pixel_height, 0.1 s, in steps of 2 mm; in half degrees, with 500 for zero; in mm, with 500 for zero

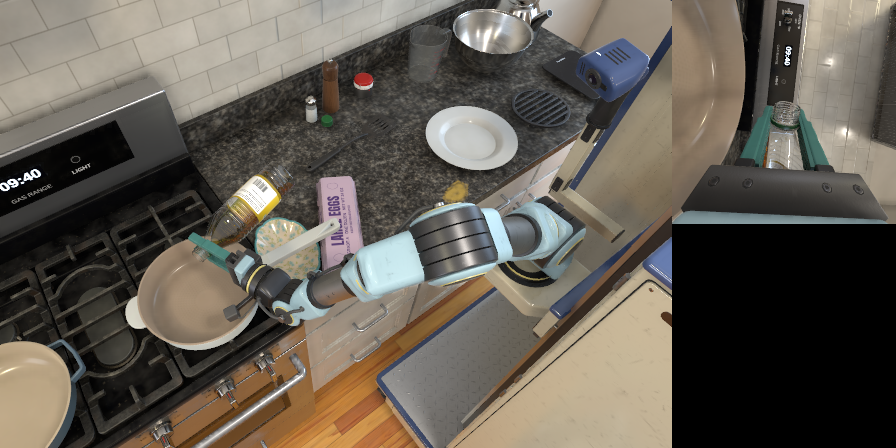R -283 792 511, -85 -1 53, -1 -100 -3, 33. Camera 1895, 0 82 58, 100 0 0

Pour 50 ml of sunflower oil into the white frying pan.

R197243552502500499467
